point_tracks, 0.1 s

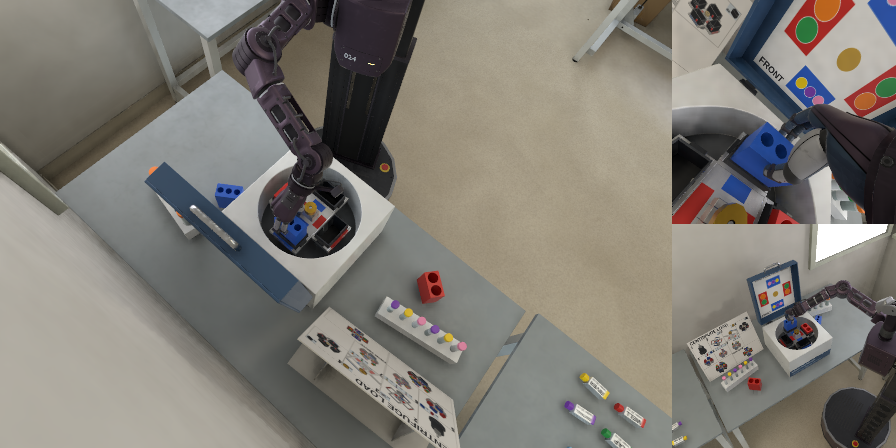R -116 -3 1038, -11 38 92, -63 69 -35, 37, tips 14 12 104, 20 62 105, 5 61 105, -8 36 47, -18 35 43. Base. Camera 1932, 10 -38 -92
0: (289.1, 201.5, 0.927)
1: (296.4, 214.0, 1.048)
2: (281.3, 229.6, 1.028)
3: (0.014, 0.012, 0.104)
4: (0.020, 0.062, 0.105)
5: (0.005, 0.061, 0.105)
6: (-0.008, 0.036, 0.047)
7: (-0.018, 0.035, 0.043)
base: (0.000, 0.000, 0.000)

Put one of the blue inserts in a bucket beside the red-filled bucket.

0: (289.1, 207.3, 0.955)
1: (294.4, 220.7, 1.073)
2: (283.4, 232.2, 1.058)
3: (0.016, 0.036, 0.098)
4: (0.019, 0.049, 0.102)
5: (0.005, 0.050, 0.101)
6: (-0.008, 0.035, 0.048)
